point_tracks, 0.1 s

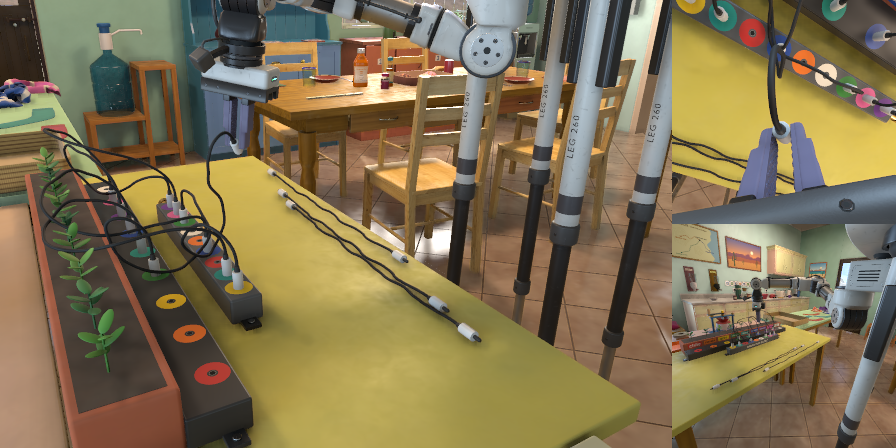R -159 -137 900, -12 89 43, -94 -25 24, 14. Base. Camera 434, 1 -92 -38
0: (240.2, 62.3, 0.848)
1: (245.9, 140.4, 0.896)
2: (227.1, 136.0, 0.904)
base: (0.000, 0.000, 0.000)

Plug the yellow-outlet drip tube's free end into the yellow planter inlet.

0: (244.7, 58.9, 0.814)
1: (238.8, 141.7, 0.840)
2: (227.3, 138.8, 0.847)
